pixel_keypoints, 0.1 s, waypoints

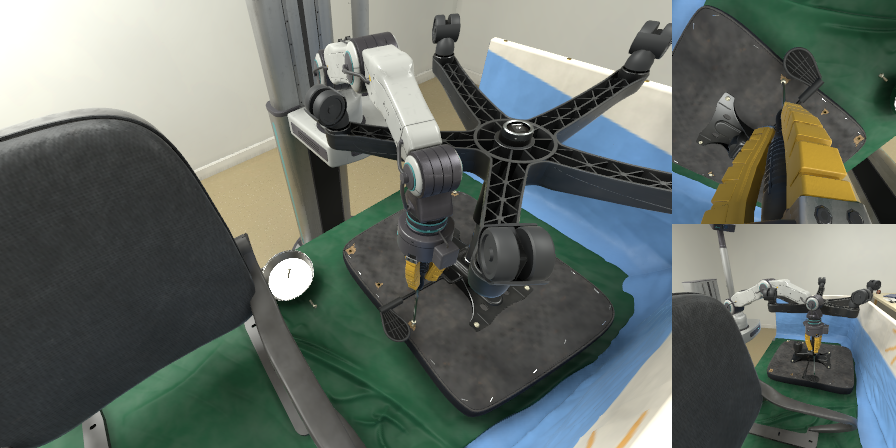R 159 101 628, 10 71 69, -99 0 14, 16. Camera 1549, -9 -67 -74

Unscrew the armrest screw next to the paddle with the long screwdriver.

R587514506586575516577584495
